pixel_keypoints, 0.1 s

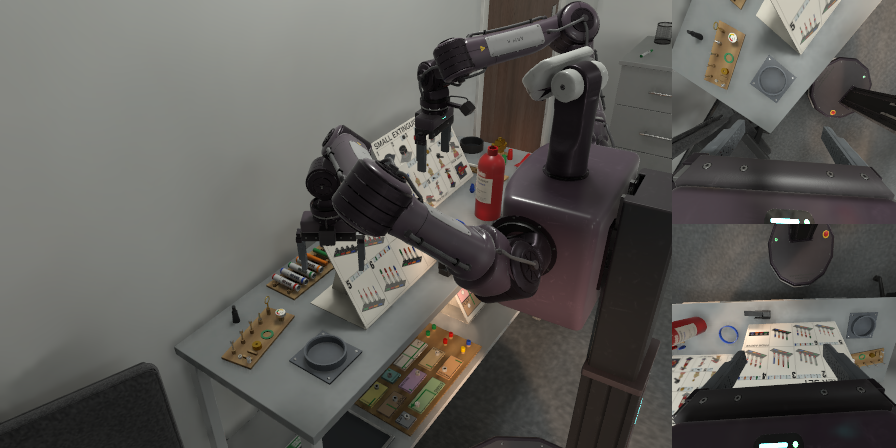R 239 -165 1472, 7 84 54, -58 48 -66, 110. L -7 85 1276, 7 84 54, 99 0 -13, 110. Base. Camera 1084, -7 -84 -54

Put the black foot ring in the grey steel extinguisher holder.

R597325496 L491482496
